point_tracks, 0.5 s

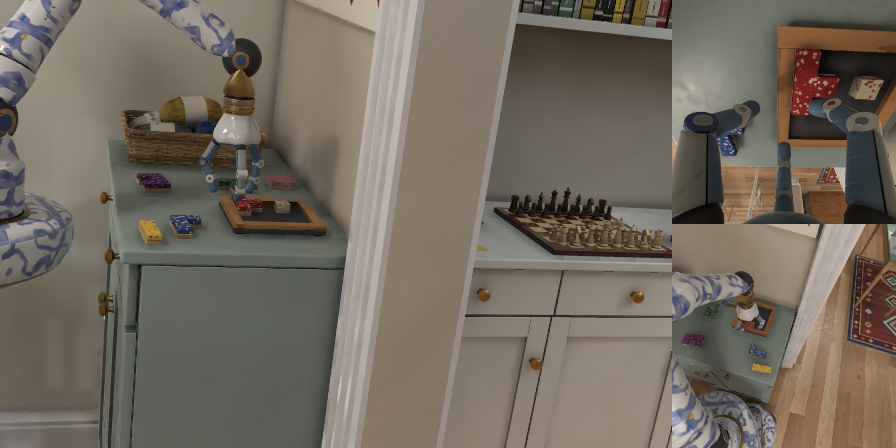R -199 -69 1781, -9 96 28, 97 14 -17, 64, tips 0 -39 146, 35 20 147, -34 20 147. Base. Camera 541, 12 -95 -29
0: (236.6, 126.6, 1.748)
1: (212.2, 184.5, 1.789)
2: (253.3, 190.5, 1.774)
3: (0.000, -0.039, 0.146)
4: (0.035, 0.020, 0.147)
5: (-0.034, 0.020, 0.147)
base: (0.000, 0.000, 0.000)

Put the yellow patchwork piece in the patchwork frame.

0: (182.4, 131.4, 1.646)
1: (157.8, 194.4, 1.672)
2: (198.0, 196.7, 1.688)
3: (0.000, -0.036, 0.146)
4: (0.030, 0.017, 0.146)
5: (-0.029, 0.017, 0.146)
